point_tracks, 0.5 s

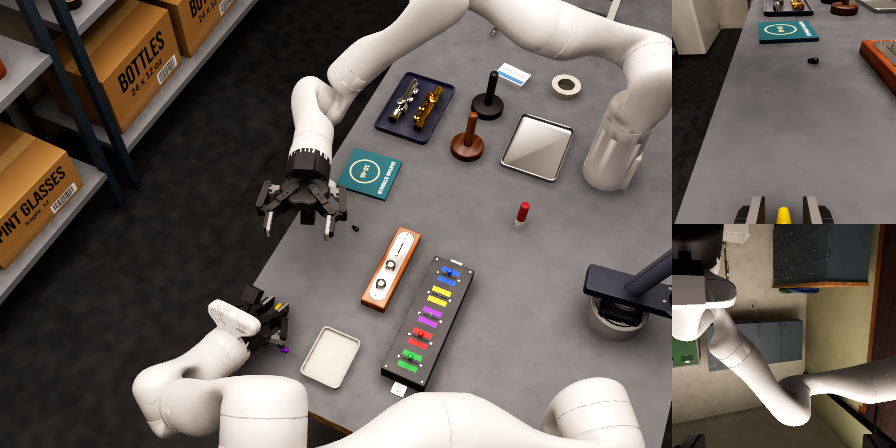R -59 10 1102, -9 77 -63, 100 6 -7, 85. L -114 155 1258, 42 -31 85, 87 39 -29, 23. Camera 1143, -2 -57 -82
0: (306.5, 174.2, 1.178)
1: (264.7, 226.9, 1.105)
2: (330.6, 231.1, 1.098)
10: (235.8, 338.9, 1.156)
11: (282.0, 313.7, 1.252)
12: (261.8, 303.6, 1.264)

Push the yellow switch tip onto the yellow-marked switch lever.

0: (306.6, 174.3, 1.178)
1: (264.8, 227.1, 1.106)
2: (330.6, 231.2, 1.098)
10: (235.9, 339.1, 1.157)
11: (276.6, 311.2, 1.256)
12: (267.2, 306.5, 1.262)
